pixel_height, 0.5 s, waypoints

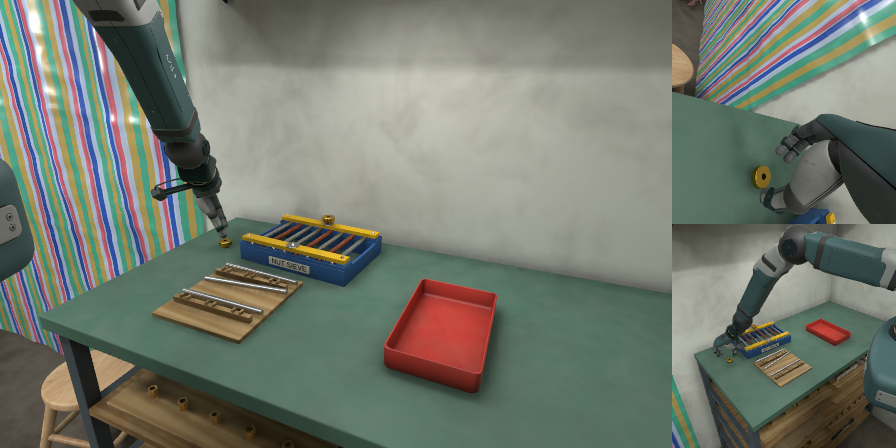R -263 344 878, 28 96 8, -30 1 95, 45, tips 15 17 124, 24 77 126, 7 76 125. Base. Camera 393, 0 36 93, 100 0 0

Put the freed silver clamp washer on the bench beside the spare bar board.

R218209092500500500499t500500500i500499500m500500500 B500500500
